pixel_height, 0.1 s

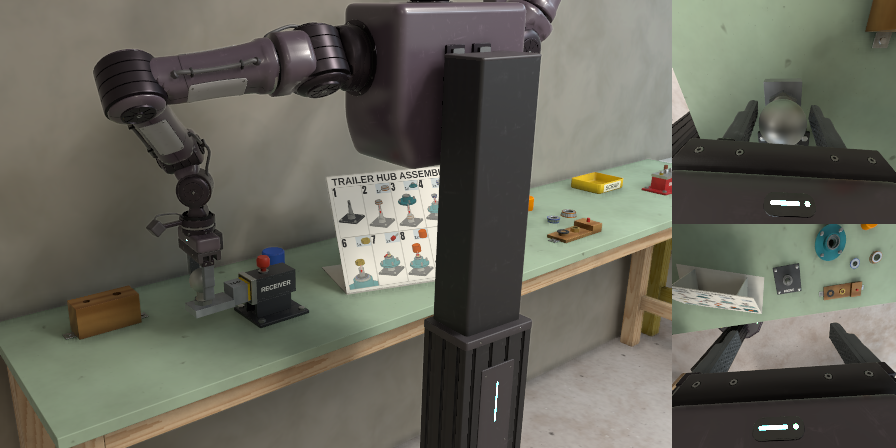R 419 119 1810, 0 100 0, 84 0 55, 110. L -272 559 1295, 0 100 0, -53 0 85, 63. Base. Camera 658, 0 31 95, 100 0 0

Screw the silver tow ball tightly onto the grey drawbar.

R501043539 L201287099500448500500 B500500500
